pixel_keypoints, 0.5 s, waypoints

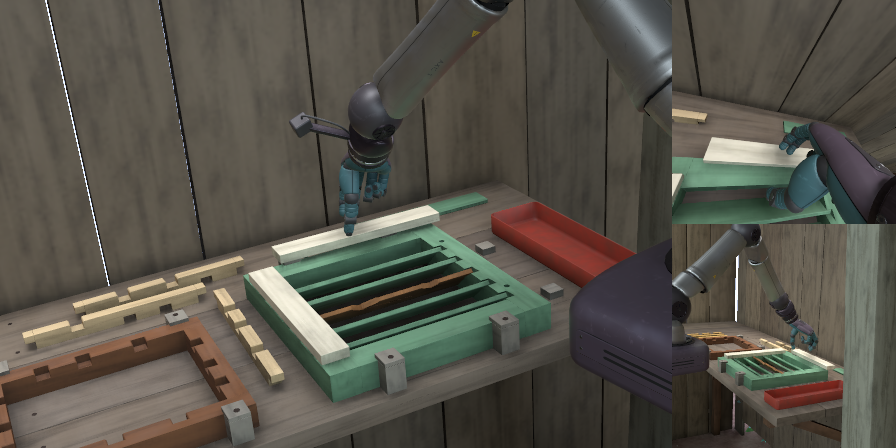R 20 -10 1470, -10 92 39, 1 -39 92, 57, tips 15 11 124, 23 82 125, 7 83 125, -10 41 66, -21 39 60. Base. Camera 680, -10 -91 -40

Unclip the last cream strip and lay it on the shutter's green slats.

R476421439454544454489514447t500500500m500500500r500500500l500500499 B500500500
